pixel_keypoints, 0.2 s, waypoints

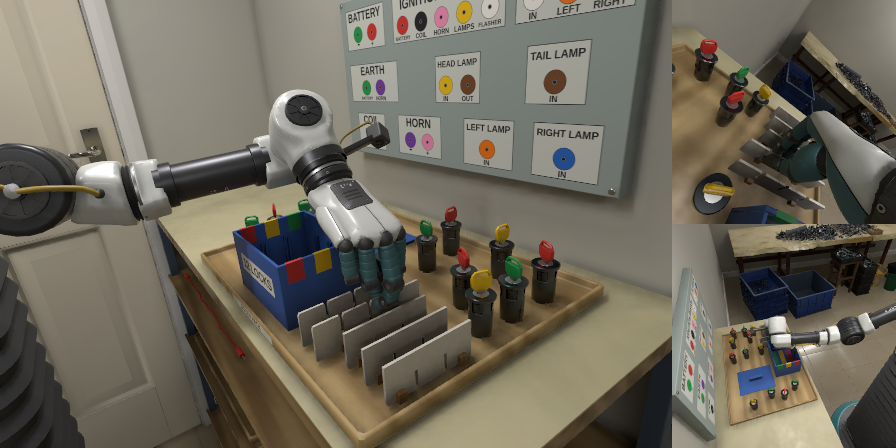R 53 81 476, 16 95 27, 51 16 -85, 0, tips 15 39 125, 24 53 126, 6 54 125, -10 40 66, -21 39 59. Base. Camera 1163, -11 -93 -35

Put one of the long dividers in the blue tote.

R531449499t502521491i497489495m499491495r500500497l501500497 B500500500
